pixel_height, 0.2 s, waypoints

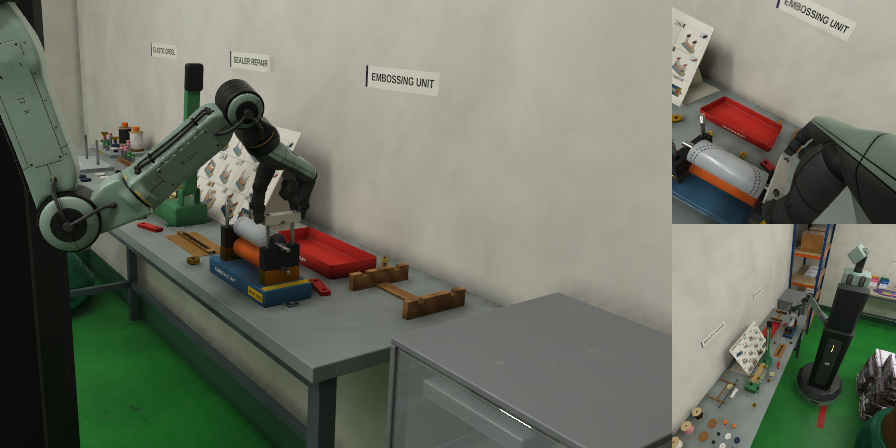R -96 356 1373, -12 98 17, 83 0 56, 49, tips 20 10 149, 20 103 150, 8 54 76, -13 51 67. Base. Camera 534, 1 26 96, 100 -3 0

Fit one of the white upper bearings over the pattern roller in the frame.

R278212178500500500485t502521498i501478499m500500500r500499501 B500500500
